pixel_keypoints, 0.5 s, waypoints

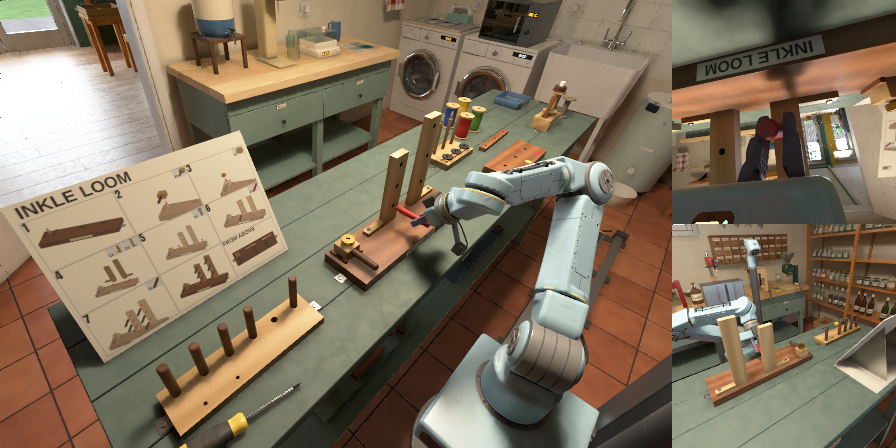R 198 -6 825, -49 28 83, -69 45 -56, 14. Camera 601, 5 -76 -65

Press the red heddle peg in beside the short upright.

R614468510577489503573494513
